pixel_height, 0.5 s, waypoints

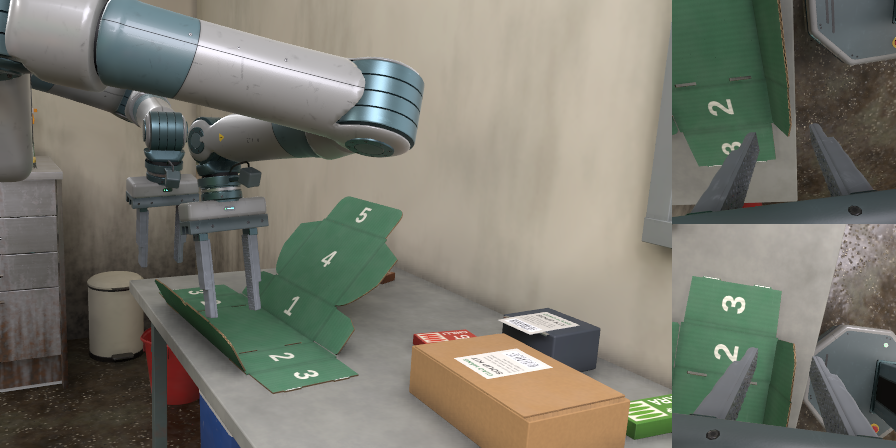R -147 325 999, 14 98 -15, -84 3 -54, 61. L -334 326 1291, -9 98 19, -84 3 -54, 60. Base. Camera 434, 1 19 98, 100 -4 0

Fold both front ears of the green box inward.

R224330071509503485493 L155274070509503485494 B500500500
